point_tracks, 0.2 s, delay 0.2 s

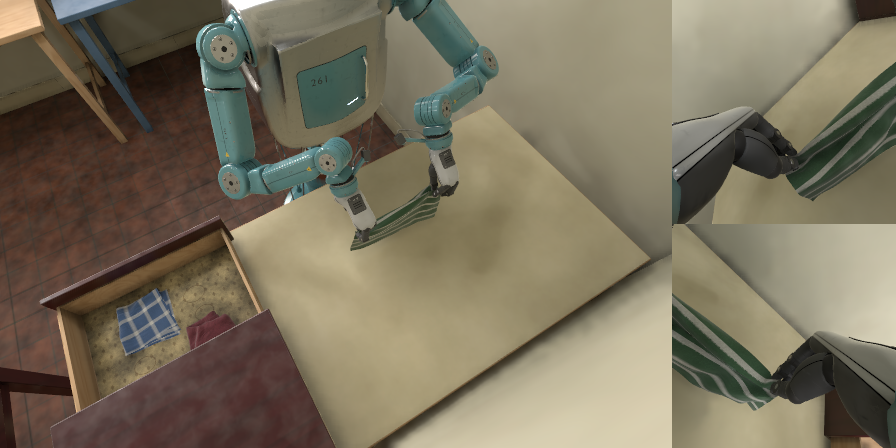R 66 17 932, 4 47 88, 48 77 -43, 0, tips 14 37 125, 21 50 125, 4 51 126. L 268 -86 977, 4 47 88, -48 -77 42, 0, tips 15 -36 125, 22 -48 125, 5 -46 125. Base. Camera 1005, -3 -46 -89
0: (362.3, 205.8, 0.826)
1: (359.1, 226.8, 0.937)
2: (363.1, 232.9, 0.928)
3: (0.014, 0.037, 0.125)
4: (0.021, 0.050, 0.125)
5: (0.004, 0.051, 0.126)
10: (446.6, 163.2, 0.871)
11: (433.9, 188.0, 0.982)
12: (438.4, 193.5, 0.973)
13: (0.015, -0.036, 0.125)
14: (0.022, -0.048, 0.125)
15: (0.005, -0.046, 0.125)
base: (0.000, 0.000, 0.000)

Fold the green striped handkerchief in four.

0: (343.8, 179.1, 0.860)
1: (342.8, 202.3, 0.970)
2: (346.5, 208.0, 0.962)
3: (0.017, 0.055, 0.118)
4: (0.020, 0.037, 0.120)
5: (0.005, 0.046, 0.123)
10: (425.9, 139.6, 0.904)
11: (415.8, 165.8, 1.015)
12: (419.9, 171.0, 1.006)
13: (0.017, -0.055, 0.118)
14: (0.020, -0.037, 0.120)
15: (0.005, -0.041, 0.122)
